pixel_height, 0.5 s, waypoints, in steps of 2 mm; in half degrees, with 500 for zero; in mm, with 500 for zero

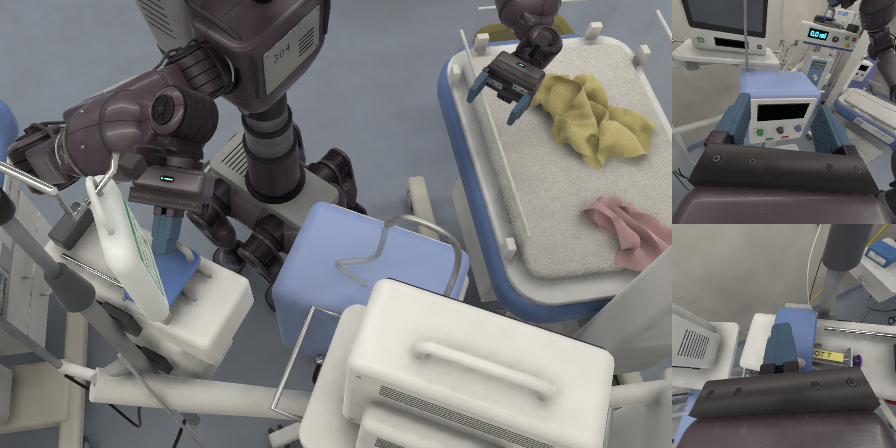R -220 739 369, -15 48 -87, -98 0 18, 0. L 300 893 741, -60 0 -80, -80 0 60, 75. Camera 1507, 1 88 48, 100 -1 0

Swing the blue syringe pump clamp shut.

R185195401513487499549 L493102307
